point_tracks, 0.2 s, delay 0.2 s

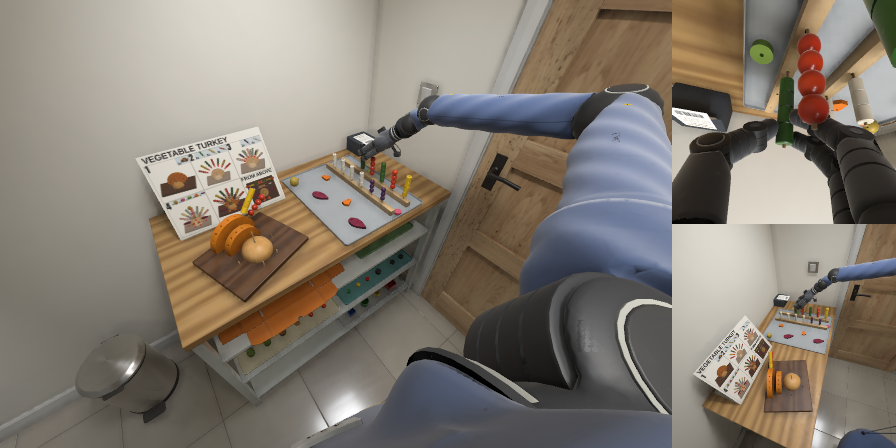R 130 -317 1103, -54 17 83, -63 56 -53, 10, tips 0 -17 176, 15 15 177, -15 16 178. Base. Camera 662, 0 -72 -69
0: (382.9, 140.2, 1.004)
1: (366.0, 150.7, 1.111)
2: (362.1, 153.5, 1.095)
3: (0.000, -0.017, 0.176)
4: (0.015, 0.015, 0.177)
5: (-0.015, 0.016, 0.178)
base: (0.000, 0.000, 0.000)

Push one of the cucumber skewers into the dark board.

0: (383.9, 130.8, 0.975)
1: (365.8, 143.0, 1.079)
2: (363.2, 144.8, 1.069)
3: (0.000, 0.004, 0.166)
4: (0.015, -0.002, 0.170)
5: (-0.015, -0.001, 0.170)
